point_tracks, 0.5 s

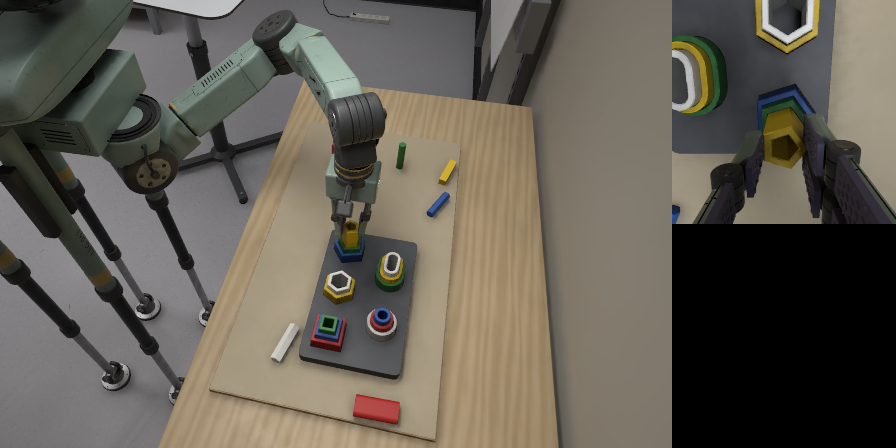R 29 0 891, 0 61 79, -98 -17 13, 27. Base. Camera 820, 0 -62 -79
0: (352.3, 178.1, 0.796)
1: (363.1, 225.0, 0.888)
2: (338.0, 220.7, 0.894)
base: (0.000, 0.000, 0.000)

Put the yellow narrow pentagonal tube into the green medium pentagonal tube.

0: (352.1, 183.3, 0.806)
1: (360.3, 228.7, 0.898)
2: (340.5, 225.3, 0.903)
